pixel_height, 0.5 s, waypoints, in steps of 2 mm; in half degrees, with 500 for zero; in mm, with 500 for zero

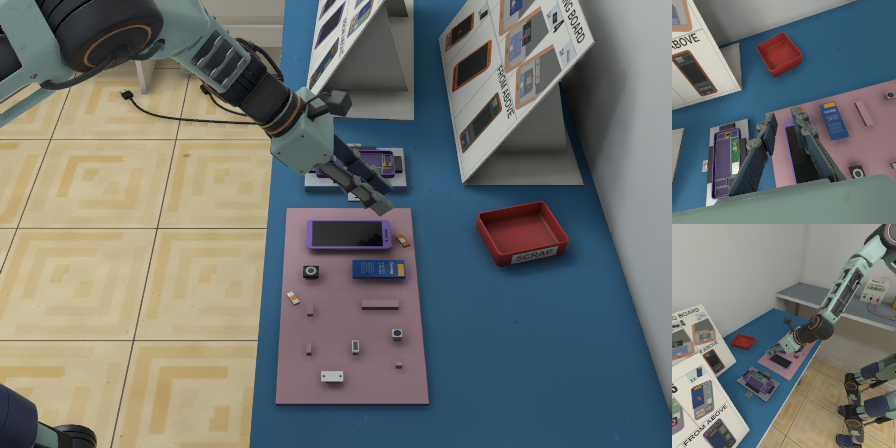R 61 811 882, 68 74 0, 0 1 -100, 27. Camera 1692, 0 70 71, 100 0 0

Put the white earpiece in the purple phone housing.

R357301434500500501500
